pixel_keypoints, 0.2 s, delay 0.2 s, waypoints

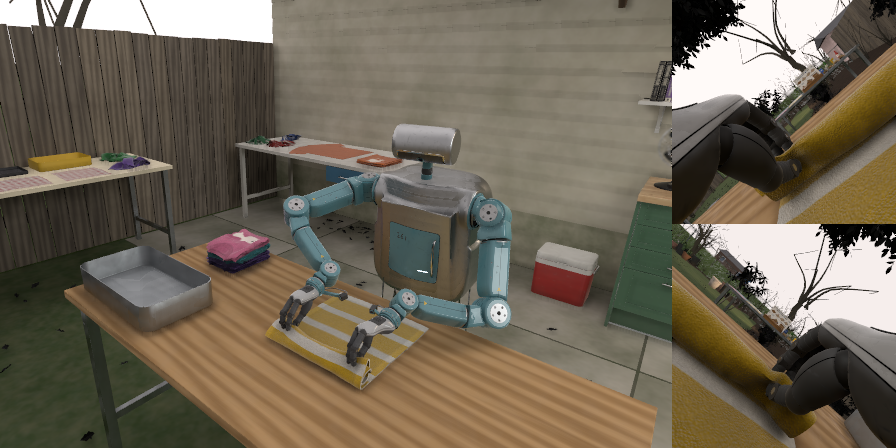R -136 305 1292, -39 90 -18, -47 -36 -80, 8, tips 17 38 123, 22 61 125, 4 61 125. L 48 360 1149, -42 89 -16, 52 38 77, 8, tips 16 -38 122, 20 -60 125, 4 -61 125. Base. Camera 1576, 2 -94 -34

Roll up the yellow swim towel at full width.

R476595520460650511457648517t500509497i499492497m499496499 L540638519524699513521697518t500492497i500508498m500505498 B500500500
